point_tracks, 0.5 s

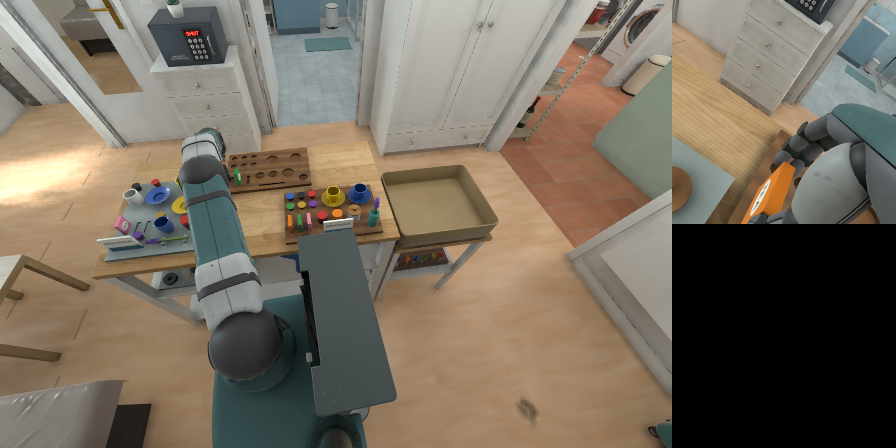R -483 -250 1043, -19 57 80, -15 -82 55, 49, tips 15 13 124, 22 77 125, 4 78 126. Base. Head -100 56. Camera 1641, 0 -57 -82
0: (213.3, 138.6, 0.947)
1: (218.0, 168.7, 1.023)
2: (219.7, 157.2, 1.062)
3: (0.015, 0.013, 0.124)
4: (0.022, 0.077, 0.125)
5: (0.004, 0.078, 0.126)
base: (0.000, 0.000, 0.000)
head: (-1.750, 0.969)

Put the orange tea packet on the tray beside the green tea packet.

0: (218.2, 145.4, 0.974)
1: (222.6, 174.0, 1.052)
2: (224.1, 163.1, 1.088)
3: (0.015, 0.015, 0.124)
4: (0.021, 0.076, 0.125)
5: (0.004, 0.077, 0.125)
